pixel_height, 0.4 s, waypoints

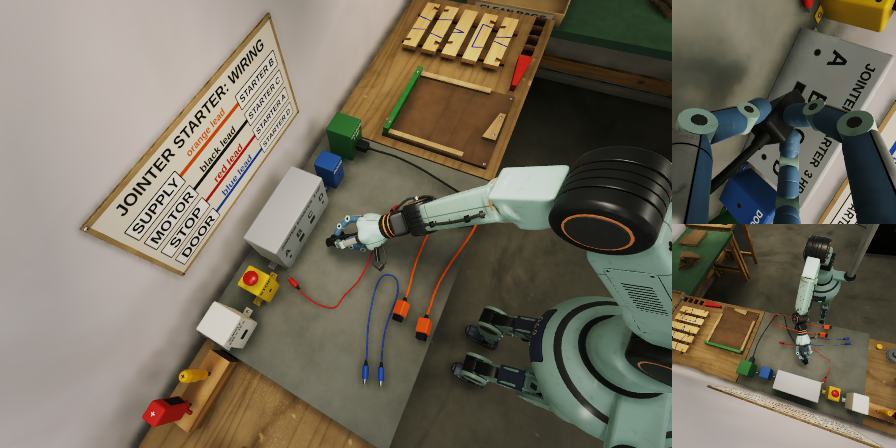R -77 800 315, -79 61 5, -56 -76 33, 17, tips 0 -21 146, 9 3 142, -13 14 146. Base. Camera 908, -10 91 41, 99 11 0

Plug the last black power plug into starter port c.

R332229113542528493485t500516493i493496496m517482488 B500500500
